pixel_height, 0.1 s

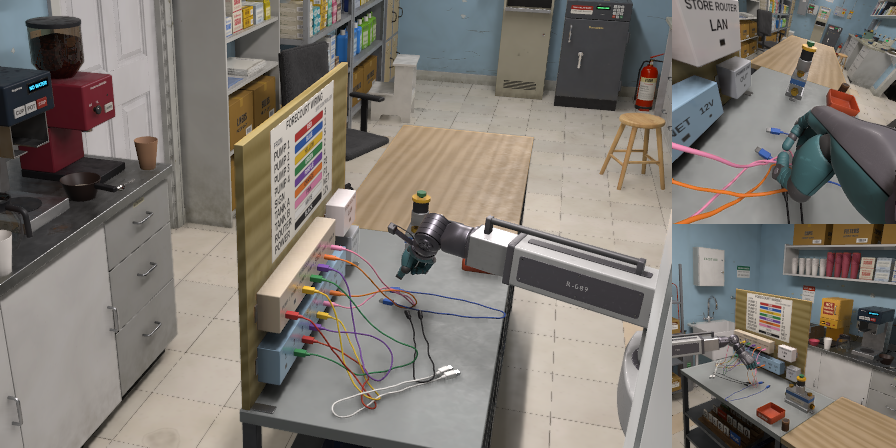R 180 921 1801, -40 91 10, 33 4 94, 0, tips 18 39 104, 20 56 104, 6 37 87, -9 32 78, -19 32 71. Base. Camera 1028, 1 40 92, 100 -2 0

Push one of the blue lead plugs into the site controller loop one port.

R394273089502501500501t500500500i500499499m499500500r500499499l500500501
